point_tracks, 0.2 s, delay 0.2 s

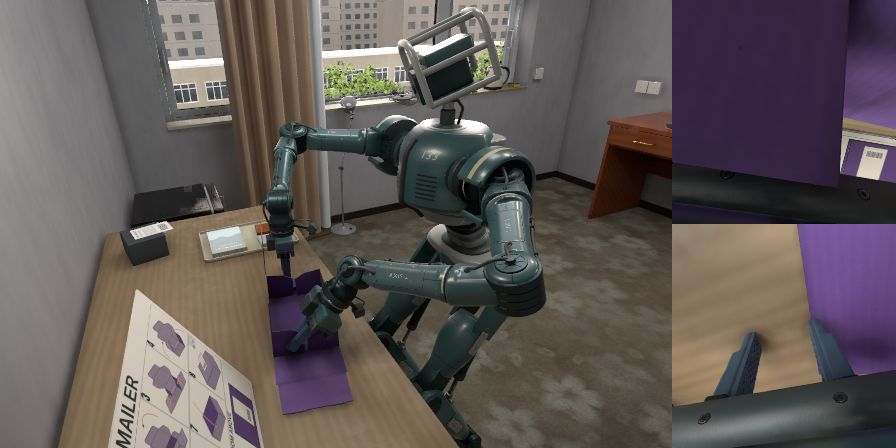R -142 132 1172, 3 90 43, 22 42 -88, 46. L -90 254 878, -63 75 19, 22 42 -88, 1. Base. Camera 1437, -4 -90 -43
0: (281.4, 231.9, 1.120)
1: (283.7, 263.7, 1.201)
2: (286.4, 275.8, 1.143)
10: (328.0, 302.4, 0.855)
11: (293.1, 346.0, 0.868)
12: (291.8, 339.2, 0.887)
base: (0.000, 0.000, 0.000)

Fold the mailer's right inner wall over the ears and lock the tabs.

0: (280.2, 226.2, 1.117)
1: (283.4, 261.1, 1.190)
2: (285.9, 271.4, 1.127)
10: (328.9, 306.8, 0.861)
11: (294.3, 349.7, 0.876)
12: (293.1, 343.4, 0.894)
base: (0.000, 0.000, 0.001)
